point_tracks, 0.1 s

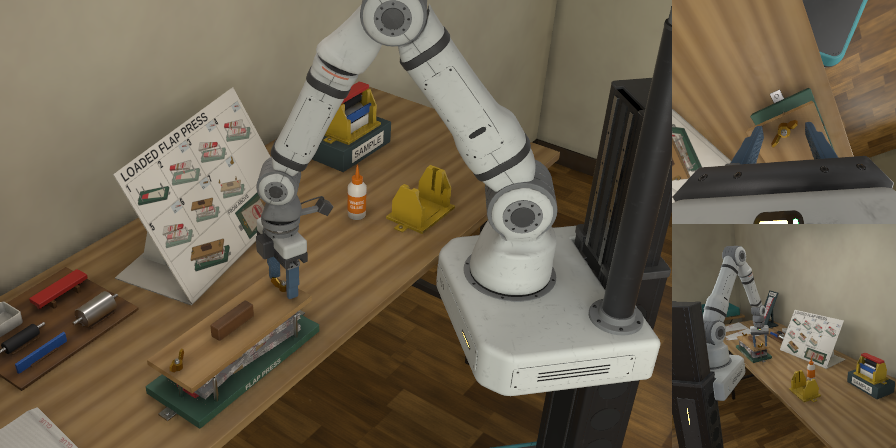R -99 108 1677, 0 82 57, 52 48 -70, 59. Base. Camera 1943, 0 -82 -57
0: (280.2, 228.3, 1.609)
1: (272.5, 269.6, 1.705)
2: (292.7, 292.0, 1.649)
base: (0.000, 0.000, 0.000)

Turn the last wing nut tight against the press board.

0: (280.2, 228.3, 1.609)
1: (264.2, 274.0, 1.694)
2: (301.1, 287.4, 1.661)
